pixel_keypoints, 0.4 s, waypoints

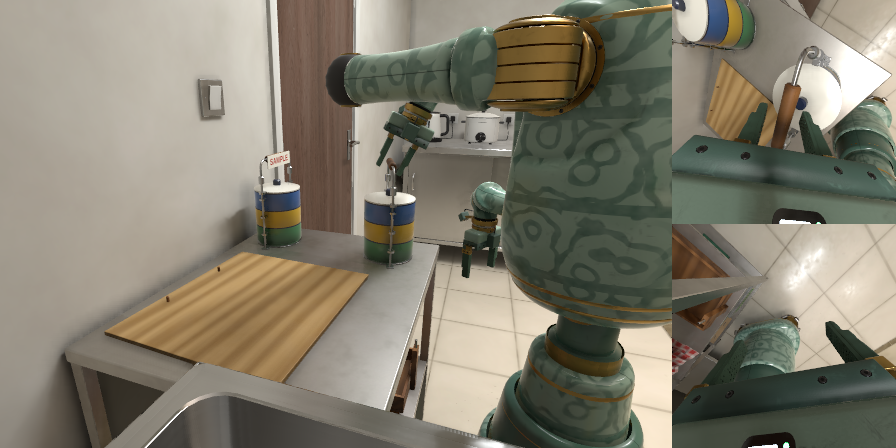R 414 127 1138, 0 95 31, 81 -19 56, 110. L 135 -144 978, -42 86 30, 91 41 9, 46. Base. Camera 1251, 0 -95 -31

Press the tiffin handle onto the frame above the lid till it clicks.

R645505500 L588304478575384479552366478 B500500500
